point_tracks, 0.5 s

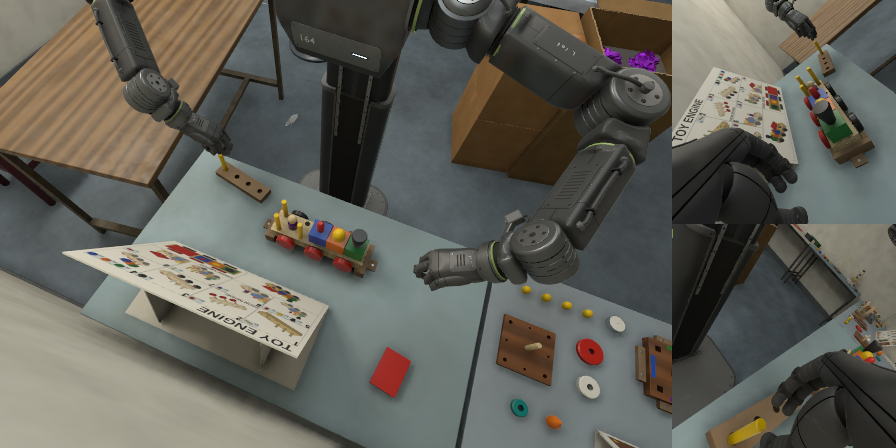R -301 -190 857, -6 46 89, 99 14 0, 23, tips 13 21 104, 20 56 105, 5 57 105, -8 34 55, -18 33 50. L 184 93 633, -6 45 89, 99 15 0, 21, tips 13 -23 104, 20 -56 105, 6 -56 105, -8 -34 56, -18 -33 50. Base. Camera 801, 6 -46 -89
0: (202.4, 112.6, 0.751)
1: (207.7, 146.9, 0.857)
2: (224.5, 149.2, 0.857)
3: (0.013, 0.021, 0.104)
4: (0.020, 0.056, 0.105)
5: (0.005, 0.057, 0.105)
6: (-0.008, 0.034, 0.055)
7: (-0.018, 0.033, 0.050)
10: (458.1, 247.8, 0.527)
11: (444.1, 274.0, 0.633)
12: (422.5, 270.8, 0.634)
13: (0.013, -0.023, 0.104)
14: (0.020, -0.056, 0.105)
15: (0.006, -0.056, 0.105)
16: (-0.008, -0.034, 0.056)
17: (-0.018, -0.033, 0.050)
base: (0.000, 0.000, 0.000)

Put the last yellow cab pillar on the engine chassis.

0: (203.8, 115.6, 0.760)
1: (208.3, 149.1, 0.866)
2: (226.1, 151.5, 0.866)
3: (0.013, 0.020, 0.104)
4: (0.020, 0.059, 0.105)
5: (0.005, 0.059, 0.105)
6: (-0.009, 0.034, 0.056)
10: (458.0, 248.0, 0.526)
11: (444.1, 274.1, 0.633)
12: (422.4, 270.9, 0.634)
14: (0.020, -0.055, 0.105)
17: (-0.018, -0.033, 0.049)
